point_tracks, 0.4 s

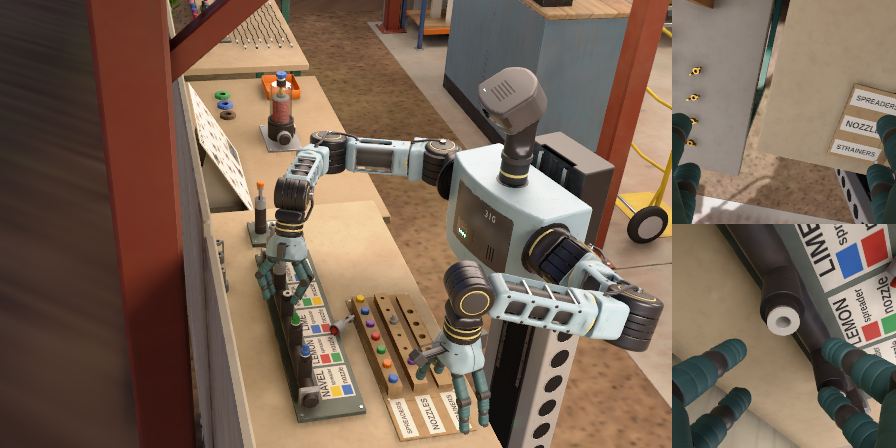R -115 151 1752, -10 97 23, 97 15 -21, 46, tips 18 -31 131, 19 31 131, -19 31 131, -19 -31 131. L 191 284 1339, -4 84 54, -45 -50 74, 112, tips 19 66 131, 19 -66 131, -19 -66 131, -19 66 131. Base. Camera 2076, 5 -84 -54
0: (287.0, 239.3, 1.724)
1: (267.6, 290.0, 1.759)
2: (296.8, 295.2, 1.745)
3: (0.018, -0.031, 0.131)
4: (0.019, 0.031, 0.131)
5: (-0.019, 0.031, 0.131)
6: (-0.019, -0.031, 0.131)
10: (459.4, 339.1, 1.275)
11: (428.8, 369.3, 1.388)
12: (473.2, 421.4, 1.291)
13: (0.019, 0.066, 0.131)
14: (0.019, -0.066, 0.131)
15: (-0.019, -0.066, 0.131)
16: (-0.019, 0.066, 0.131)
base: (0.000, 0.000, 0.000)

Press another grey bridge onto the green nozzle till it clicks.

0: (288.0, 235.4, 1.731)
1: (268.7, 285.9, 1.766)
2: (297.8, 291.0, 1.753)
3: (0.019, -0.031, 0.131)
4: (0.019, 0.032, 0.131)
10: (459.4, 339.1, 1.275)
11: (428.8, 369.4, 1.388)
12: (473.2, 421.4, 1.291)
